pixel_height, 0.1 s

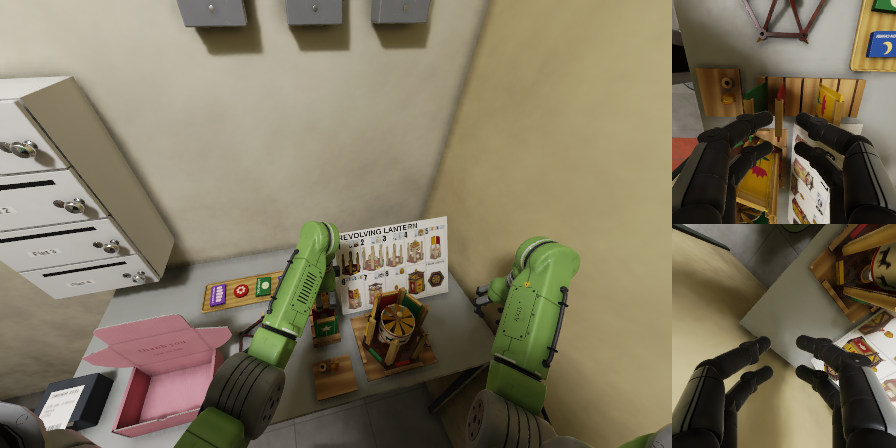R 418 619 335, 7 99 12, -86 0 50, 26, tips 18 -21 147, 18 21 147, -18 20 146, -18 -21 146. L -38 655 398, 0 100 0, -23 0 97, 23, tips 19 20 146, 18 -20 147, -18 -20 146, -18 20 147. Base. Camera 843, 0 67 74, 100 0 0

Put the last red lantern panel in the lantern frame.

R491311224t500500500i500500500m500500500r500500500 L321298181500500501501t500500500i500499499m500500500r500499500 B500500500
